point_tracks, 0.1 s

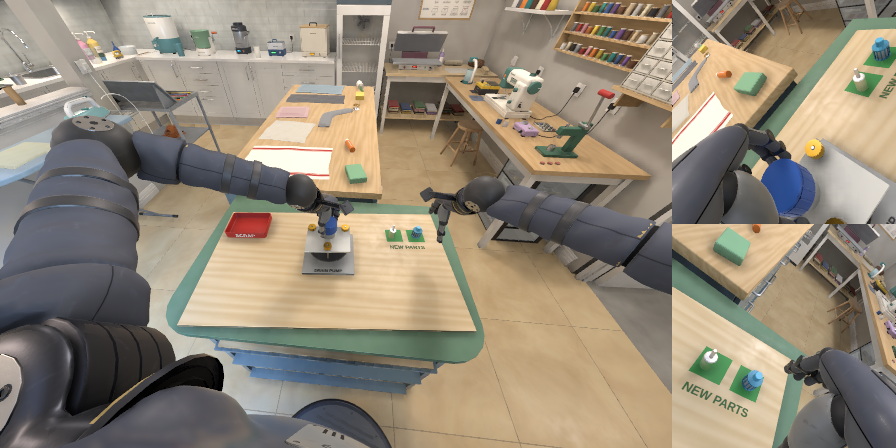R 300 0 670, 0 70 72, 14 -71 69, 96, tips 15 -12 123, 21 106 124, 4 106 125, -13 107 122, -28 104 102. L -24 3 677, -1 70 72, -39 66 -65, 59, tips 15 -9 124, 24 -84 125, 6 -84 125, -10 -40 66, -22 -39 60. Base. Head 22 46. Camera 647, 0 -70 -72
0: (450.0, 190.7, 0.584)
1: (439.0, 237.5, 0.629)
2: (432.3, 209.9, 0.710)
3: (0.015, -0.012, 0.123)
4: (0.021, 0.106, 0.124)
5: (0.004, 0.106, 0.125)
6: (-0.013, 0.107, 0.122)
7: (-0.028, 0.104, 0.102)
10: (326.4, 192.4, 0.591)
11: (321.6, 233.1, 0.651)
12: (332.5, 215.7, 0.703)
13: (0.015, -0.009, 0.124)
14: (0.024, -0.084, 0.125)
15: (0.006, -0.084, 0.125)
16: (-0.010, -0.040, 0.066)
17: (-0.022, -0.039, 0.060)
base: (0.000, 0.000, 0.000)
head: (0.385, 0.799)

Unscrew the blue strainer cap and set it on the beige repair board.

0: (450.3, 190.8, 0.584)
1: (439.2, 237.6, 0.630)
2: (432.5, 209.9, 0.710)
10: (326.1, 192.2, 0.592)
11: (317.8, 230.9, 0.658)
12: (336.2, 217.1, 0.698)
16: (-0.010, -0.040, 0.065)
17: (-0.021, -0.039, 0.060)
